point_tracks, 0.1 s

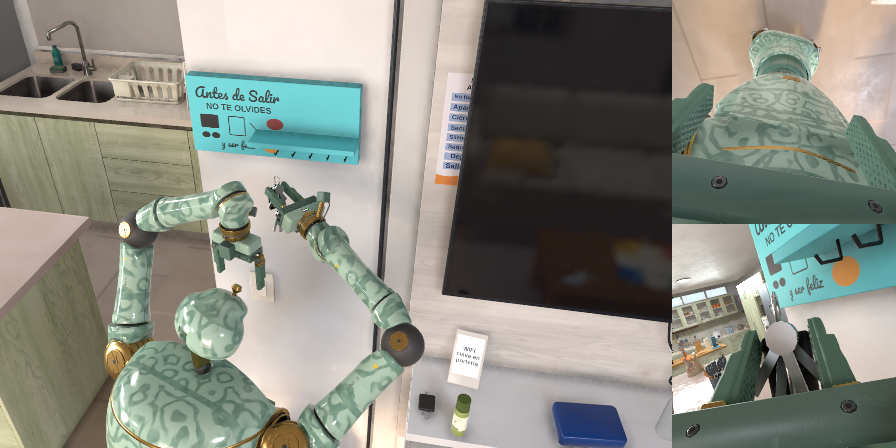R -147 -85 1447, -64 -64 43, 73 -32 60, 39. L -228 123 1386, -1 83 56, 85 30 -43, 110. Camera 1404, 1 -83 -56
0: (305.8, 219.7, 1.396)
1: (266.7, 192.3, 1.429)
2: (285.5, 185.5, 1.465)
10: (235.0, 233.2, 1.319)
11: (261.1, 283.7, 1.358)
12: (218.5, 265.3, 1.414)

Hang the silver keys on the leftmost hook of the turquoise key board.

0: (301.6, 204.4, 1.391)
1: (261.3, 178.3, 1.419)
2: (275.9, 171.3, 1.449)
10: (234.9, 233.2, 1.319)
11: (261.1, 283.7, 1.358)
12: (218.4, 265.3, 1.414)
